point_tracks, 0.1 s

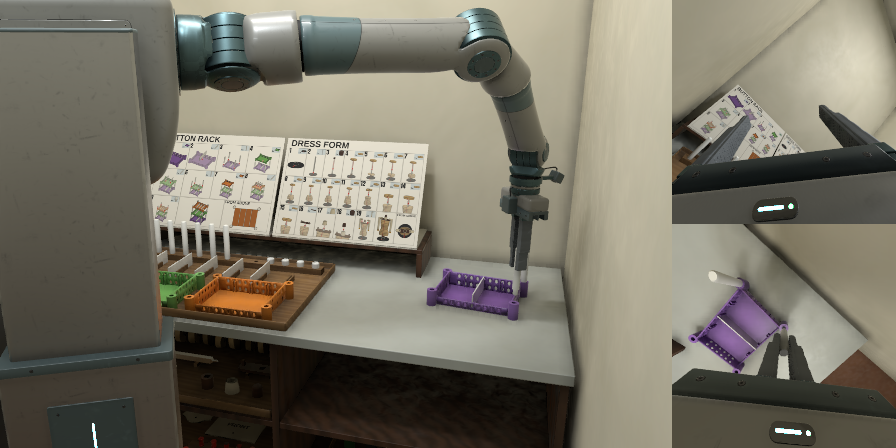R 414 90 1409, 0 96 28, 23 27 -93, 15. L -584 -145 1470, 37 -60 71, 38 -61 -70, 128. Base. Camera 624, 0 -96 -28
0: (521.4, 211.5, 1.375)
1: (512.9, 259.8, 1.425)
2: (520.7, 265.0, 1.392)
10: (54.1, 190.0, 1.385)
11: (92.2, 140.0, 1.418)
12: (86.1, 182.2, 1.522)
base: (0.000, 0.000, 0.000)

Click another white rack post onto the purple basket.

0: (520.9, 212.7, 1.376)
1: (514.1, 262.0, 1.419)
2: (518.5, 265.0, 1.400)
10: (54.1, 190.0, 1.385)
11: (92.3, 140.0, 1.418)
12: (86.2, 182.2, 1.522)
